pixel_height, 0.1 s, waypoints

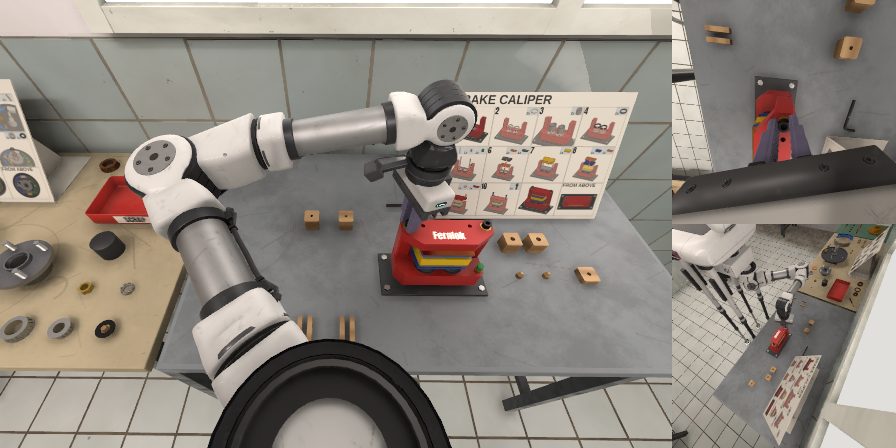R 139 440 351, -1 100 -1, -32 0 95, 15. Base. Head -3 52. Camera 604, 0 79 62, 100 0 0

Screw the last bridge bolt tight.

R409221164501498499510 B500500500 E502500
